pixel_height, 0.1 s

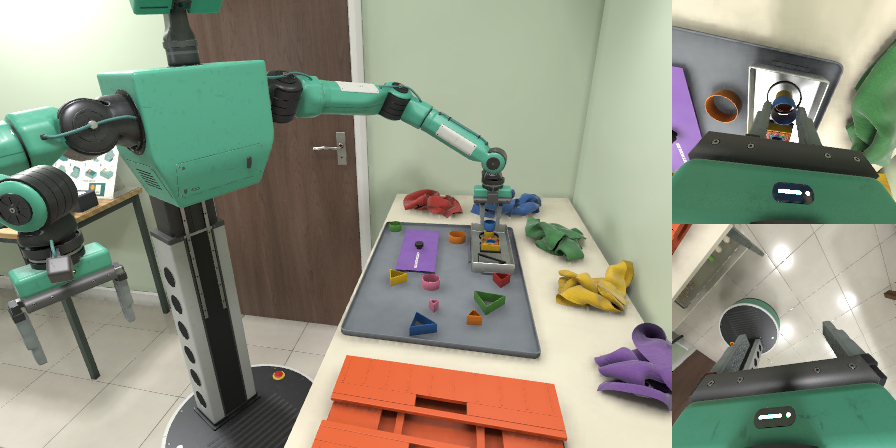R -390 359 499, 0 100 0, -69 0 -73, 110. L 472 575 1280, 0 100 -1, 96 0 -27, 36. Base. Camera 640, -3 39 92, 100 7 0

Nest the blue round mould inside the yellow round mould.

R086331281500500500500 L489223058500500500497 B500500500
